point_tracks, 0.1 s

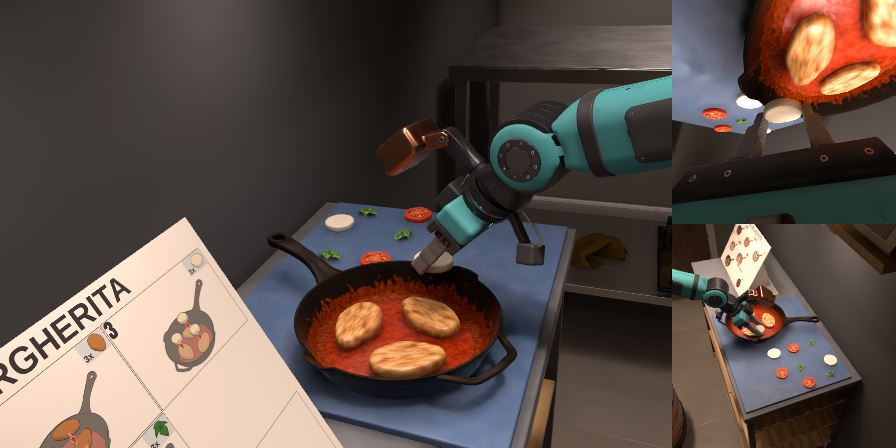R 131 41 854, -39 55 74, -66 39 -64, 46. Camera 518, -8 -89 -44
0: (483.2, 201.5, 0.766)
1: (446.7, 243.5, 0.875)
2: (418.7, 264.4, 0.833)

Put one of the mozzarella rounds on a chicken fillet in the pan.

0: (483.0, 229.2, 0.739)
1: (442.0, 270.6, 0.846)
2: (415.8, 293.3, 0.803)
